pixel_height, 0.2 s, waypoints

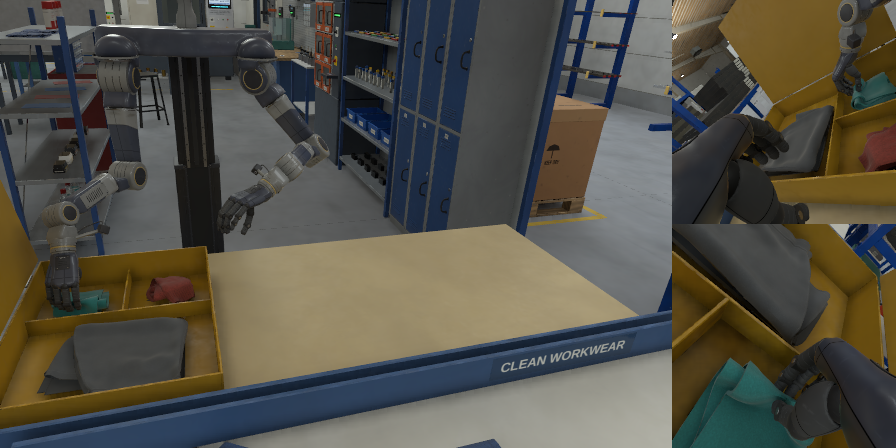R -662 762 1110, -2 100 6, 32 6 -94, 6, tips 14 39 123, 21 59 125, 4 61 125, -13 56 122, -28 57 109. L -261 586 1238, -28 92 -28, 65 40 64, 60, tips 15 -9 124, 21 -84 125, 4 -84 126, -12 -85 122, -27 -86 109. Base. Camera 809, 2 41 91, 100 -4 0

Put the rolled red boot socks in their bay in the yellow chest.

R076307034501500500494t504513495i500491497m501496498r500499500l500501500 L232227223500500500499t500500500i500500500m500500499r500500500l500500500 B500499500
